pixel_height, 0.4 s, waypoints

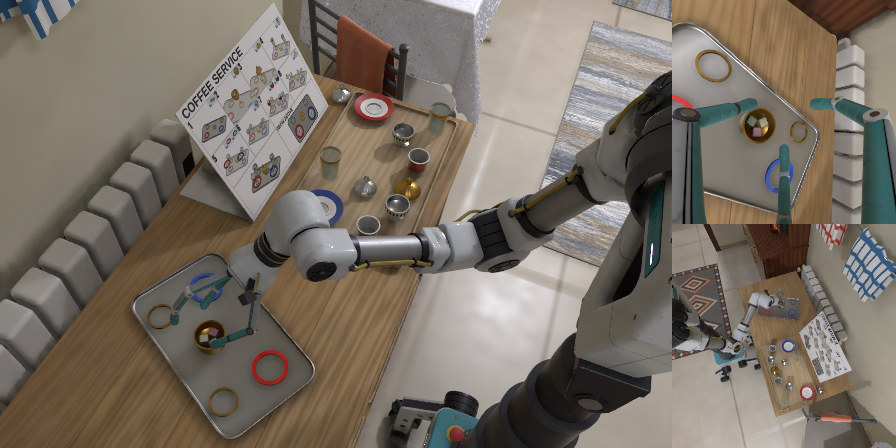R -200 950 480, -61 75 -24, -66 -32 68, 80, tips 0 -47 199, 40 23 199, -40 24 200. Base. Camera 1049, 4 80 60, 100 -5 0

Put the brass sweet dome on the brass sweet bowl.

R192300178500500500499t500500500i500500500m500500500 B500500500
